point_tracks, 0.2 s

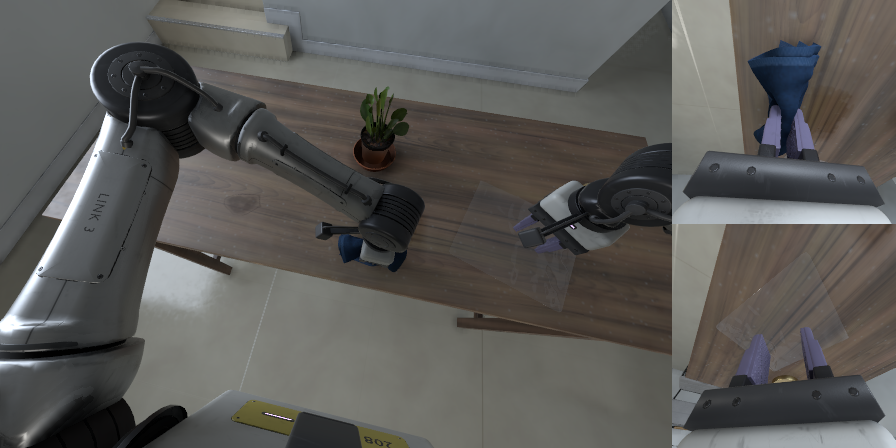R 369 17 439, 0 36 93, -55 -78 30, 40. L 79 47 499, 1 32 95, 24 -92 30, 11. Base. Camera 572, 0 -36 -93
0: (604.4, 204.2, 0.327)
1: (549.1, 245.7, 0.430)
2: (522.9, 219.7, 0.448)
10: (383.3, 228.4, 0.385)
11: (374.3, 238.3, 0.504)
12: (371.5, 252.6, 0.494)
base: (0.000, 0.000, 0.000)

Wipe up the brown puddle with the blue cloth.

0: (604.8, 204.0, 0.327)
1: (549.3, 245.5, 0.430)
2: (523.1, 219.6, 0.448)
10: (383.1, 222.4, 0.415)
11: (374.9, 231.1, 0.534)
12: (372.5, 242.7, 0.527)
